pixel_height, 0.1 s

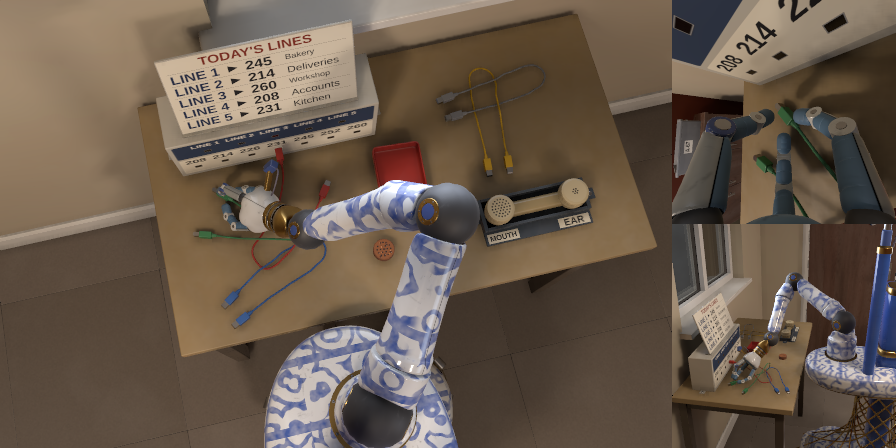R -229 1481 432, -68 60 42, 52 80 -31, 27, tips 0 -21 146, 19 10 147, -19 11 147. Base. Camera 1510, -1 97 25, 100 1 0

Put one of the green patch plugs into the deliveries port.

R227196027500501500499t500500500i500500500m500500500
